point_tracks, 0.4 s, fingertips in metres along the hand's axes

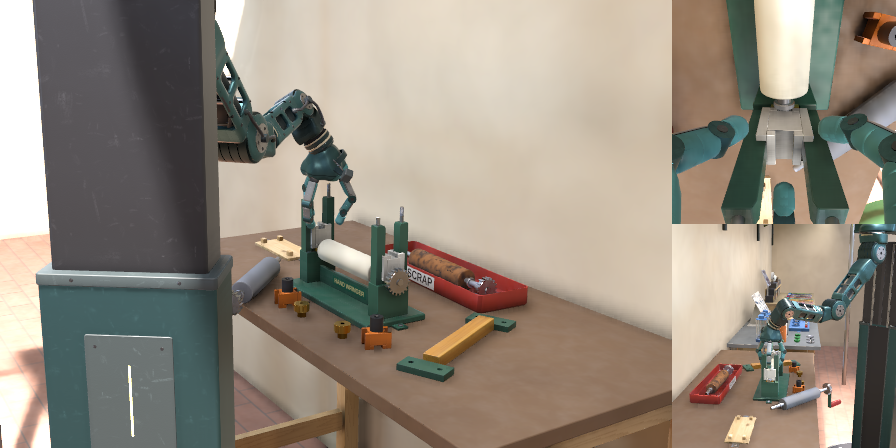R -33 -15 1831, -7 94 34, -100 -6 -5, 64, tips 0 -40 153, 34 19 152, -37 21 153. Base. Camera 574, 1 -97 -24
0: (323.5, 162.3, 1.790)
1: (339.1, 217.1, 1.833)
2: (300.2, 214.7, 1.829)
3 thumb: (0.000, -0.040, 0.153)
4 index: (0.034, 0.019, 0.152)
5 middle: (-0.037, 0.021, 0.153)
base: (0.000, 0.000, 0.000)

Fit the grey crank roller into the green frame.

0: (323.2, 123.4, 1.770)
1: (351.2, 180.6, 1.814)
2: (287.3, 176.5, 1.808)
3 thumb: (0.000, -0.069, 0.153)
4 index: (0.060, 0.035, 0.152)
5 middle: (-0.059, 0.034, 0.153)
